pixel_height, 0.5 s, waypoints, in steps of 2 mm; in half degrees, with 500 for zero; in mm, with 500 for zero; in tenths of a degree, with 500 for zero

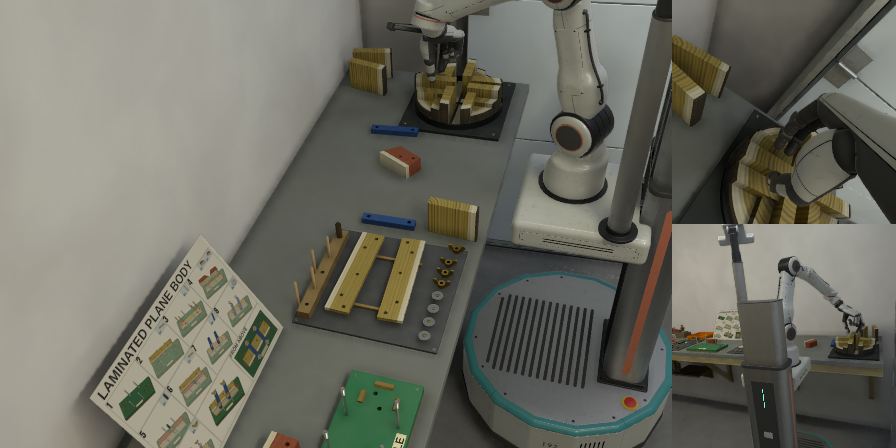R 185 1174 1911, -1 100 2, 35 -2 94, 36, tips 21 38 176, 33 95 178, 9 95 177, -14 57 93, -30 55 85. Base. Camera 2164, -6 68 73, 100 9 0

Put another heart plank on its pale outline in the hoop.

R390051508502516509499t500500500i500500500m500500500r500500500l500500500 B500500500
